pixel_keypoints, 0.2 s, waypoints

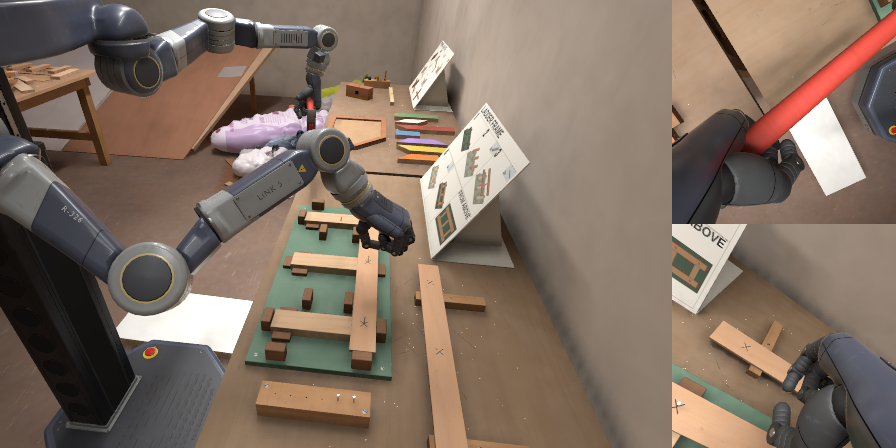R 90 52 730, -2 80 60, 99 8 -8, 4, tips 17 33 107, 18 61 108, 7 44 74, -10 40 66, -21 39 60. L -137 -344 1216, -81 53 23, -58 -72 -39, 0, tips 35 -65 102, 21 -42 64, 5 -40 64, -10 -37 60, -22 -34 57. Base. Camera 573, 3 -84 -55

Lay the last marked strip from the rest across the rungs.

R572483445556564452572566451t500500500i500499500m500500500r500500500l500500500 L486298500454330500458338499t500499500i500499497m500498498r499493493l499494490 B500500500
